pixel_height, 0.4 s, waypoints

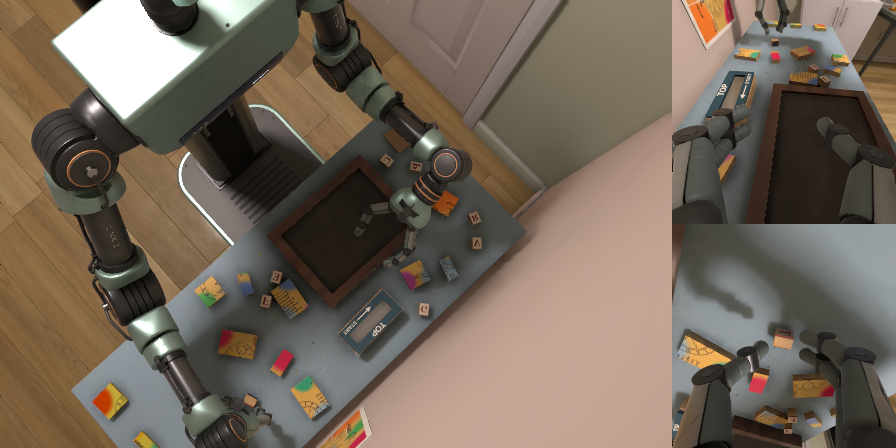R -191 1305 -178, 2 99 10, -98 0 18, 34, tips 0 -26 146, 12 25 146, -12 25 147. L 84 1259 165, -61 50 -61, -71 0 71, 74, tips 0 46 146, 12 -45 147, -12 -45 146. Base. Camera 1361, 0 99 17, 100 0 0

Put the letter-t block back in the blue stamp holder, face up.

R246406023501500500501t500500500i500499500m500500500 L375244102500500500501t500500500i500500500m500500500 B500500500
